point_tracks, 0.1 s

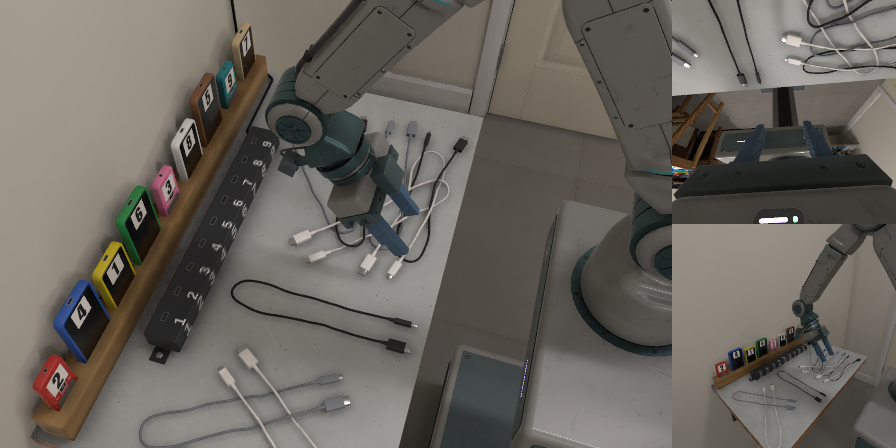R 87 4 898, 55 60 58, 28 -79 55, 54. Base. Camera 891, -1 -58 -81
0: (352.1, 165.7, 0.828)
1: (395.6, 249.0, 0.877)
2: (408.4, 203.8, 0.918)
base: (0.000, 0.000, 0.000)

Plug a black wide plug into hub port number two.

0: (342.8, 203.2, 0.831)
1: (394.3, 281.3, 0.874)
2: (406.0, 239.0, 0.912)
